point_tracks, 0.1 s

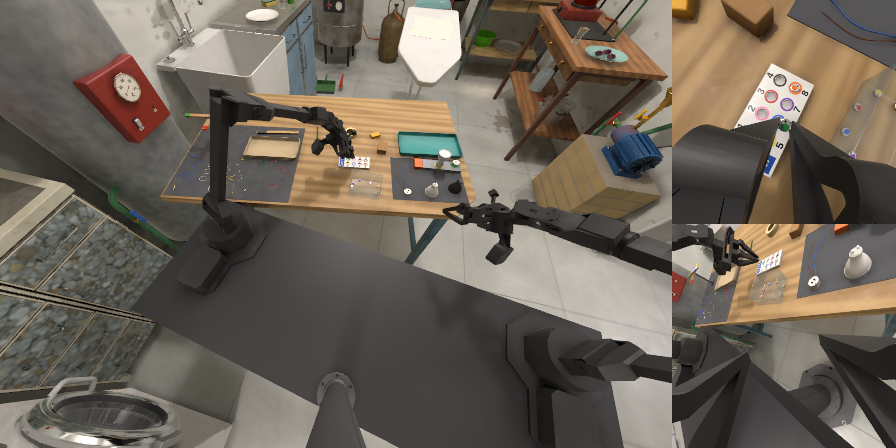R 324 -33 618, -53 -13 84, 85 -3 53, 66. L 64 -275 907, 48 37 80, 14 86 -48, 11. Camera 691, 0 -52 -85
0: (503.3, 215.5, 0.517)
1: (443.6, 211.3, 0.595)
2: (461.4, 211.0, 0.640)
10: (336.8, 134.6, 0.811)
11: (351.5, 157.6, 0.899)
12: (350.1, 152.1, 0.914)

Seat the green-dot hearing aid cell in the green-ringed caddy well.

10: (334.1, 135.7, 0.825)
11: (349.6, 156.0, 0.917)
12: (347.3, 151.5, 0.930)
